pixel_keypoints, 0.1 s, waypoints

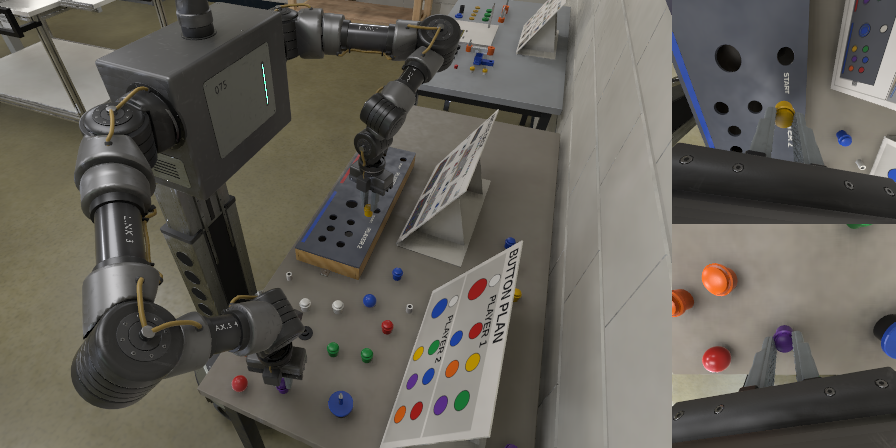R -116 338 895, 1 70 71, 98 12 -13, 20. L 93 -55 1157, 1 71 71, 78 44 -45, 20. Base. Camera 907, -1 -71 -70

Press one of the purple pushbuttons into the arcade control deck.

R439691501441731498449733501 L539406523540458525534455517 B500500500
